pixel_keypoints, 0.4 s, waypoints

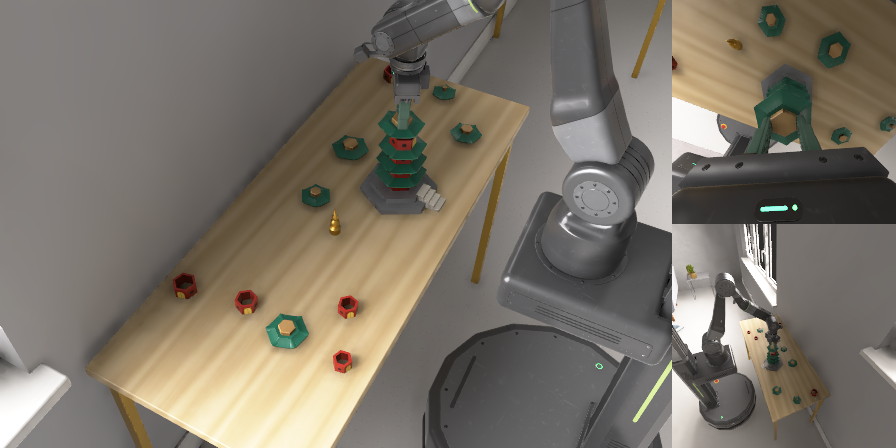R 133 -217 1457, 0 68 74, -1 -74 68, 35. Base. Camera 1852, 0 -67 -74

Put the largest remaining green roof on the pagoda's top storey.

R572267510569350512567328508 B500500500
